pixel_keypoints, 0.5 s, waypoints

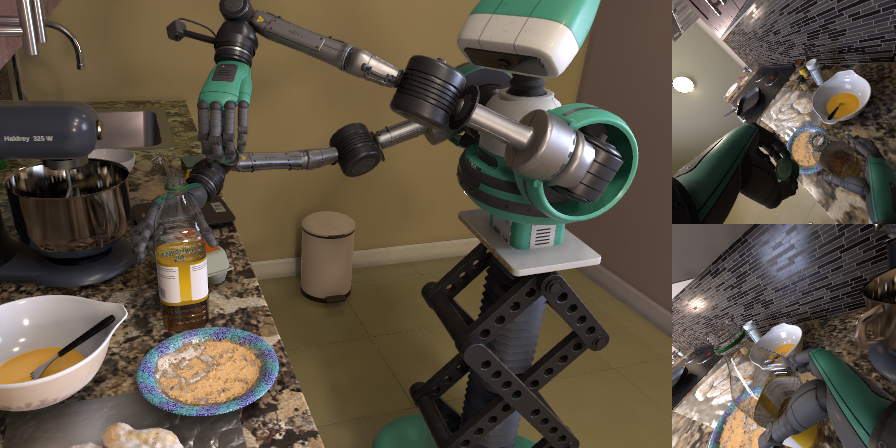R -268 35 1012, 26 79 -56, -95 10 -30, 96, tips 15 -12 123, 21 106 124, 4 106 125, -13 107 122, -28 104 102. L -189 -119 961, -4 91 41, 11 -40 91, 28, tips 15 -25 124, 21 -67 125, 4 -68 126, -12 -62 122, -28 -64 109. Camera 611, 5 -91 -42

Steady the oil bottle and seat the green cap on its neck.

R333450497375525498305537497t500500500i500495501m500495500r500495500l500497502 L378274500385383493378392507t502475492i499515495m501509497r500499500l500499500
